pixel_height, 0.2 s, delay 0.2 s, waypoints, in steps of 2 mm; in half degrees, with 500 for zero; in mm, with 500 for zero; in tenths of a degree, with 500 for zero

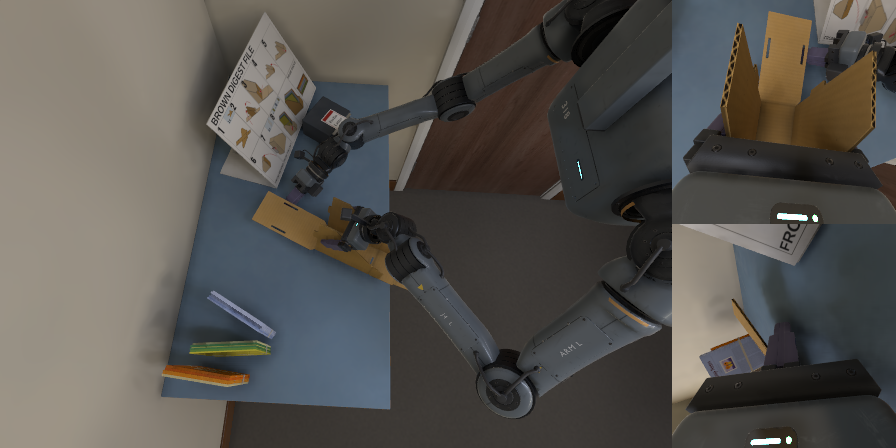R -124 988 462, -66 50 -56, 36 86 35, 0. L 19 883 348, -63 71 30, 43 0 90, 88. Base. Camera 1828, 2 93 38, 100 -2 0

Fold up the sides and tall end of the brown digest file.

R286204420500500500500 L336231461500499500499 B500500500
